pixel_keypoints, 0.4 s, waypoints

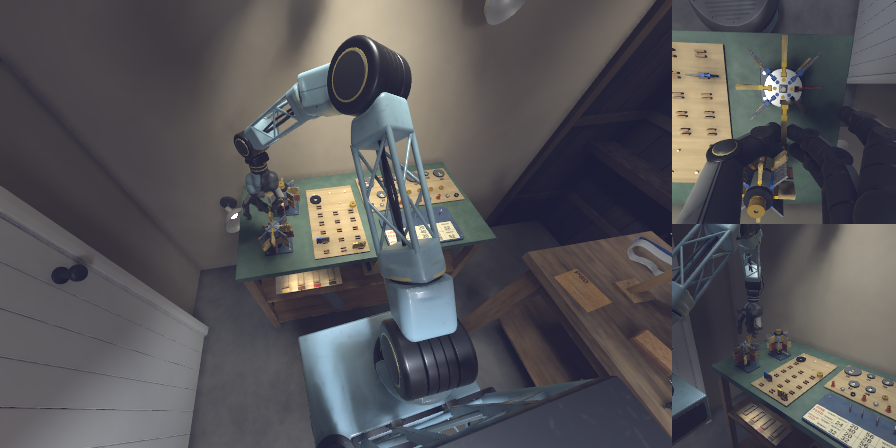R -264 -63 958, 0 71 71, -99 11 -10, 3, tips 0 -15 176, 30 79 178, 0 12 178, -30 19 178. Camera 903, 0 -62 -79

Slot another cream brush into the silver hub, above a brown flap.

R428440505435477504432476506t500510496i500500500m500486493r500500500
